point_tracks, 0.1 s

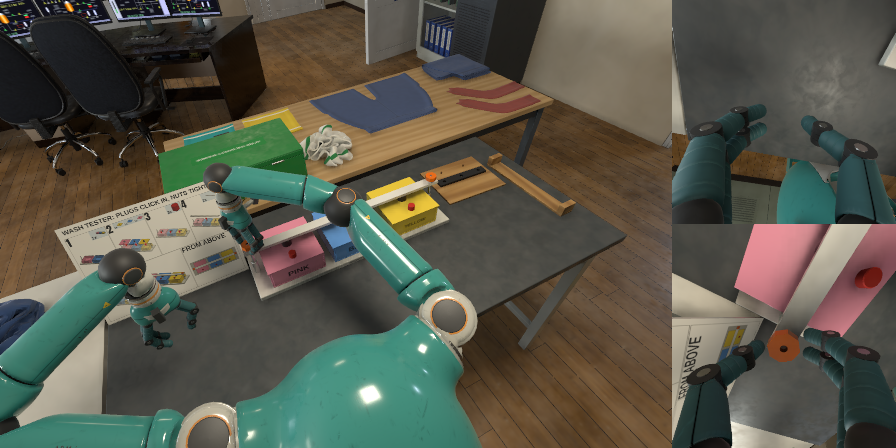R -252 57 962, 9 70 71, 82 35 -45, 42, tips 0 -30 145, 12 29 147, -12 29 146. L -356 242 768, 9 70 71, 81 -47 35, 38, tips 0 28 146, 12 -27 147, -12 -27 147. Base. Camera 850, -9 -70 -71
0: (233.3, 212.4, 0.877)
1: (238.5, 238.9, 0.976)
2: (253.9, 247.2, 0.948)
3: (0.000, -0.030, 0.145)
4: (0.012, 0.029, 0.147)
5: (-0.012, 0.029, 0.146)
10: (152.3, 301.8, 0.683)
11: (189.7, 322.8, 0.778)
12: (164.6, 337.6, 0.758)
13: (0.000, 0.028, 0.146)
14: (0.012, -0.027, 0.147)
15: (-0.012, -0.027, 0.147)
base: (0.000, 0.000, 0.000)

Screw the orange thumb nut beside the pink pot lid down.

0: (233.3, 212.4, 0.877)
1: (237.8, 239.6, 0.974)
2: (254.6, 246.5, 0.950)
10: (152.4, 301.6, 0.683)
11: (189.9, 322.6, 0.779)
12: (164.7, 337.5, 0.758)
